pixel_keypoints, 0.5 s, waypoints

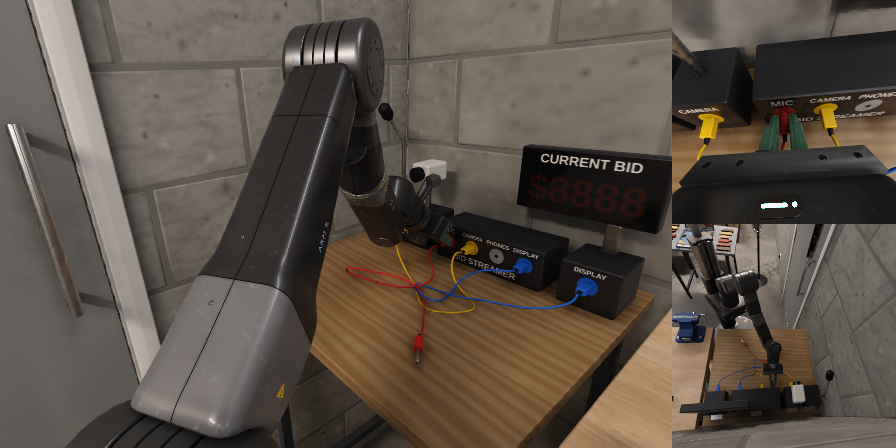R 258 38 905, 64 41 65, 61 25 -76, 14. Base. Camera 420, -5 -94 -35

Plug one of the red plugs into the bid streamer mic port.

R584490506604518503612522509 B500500500
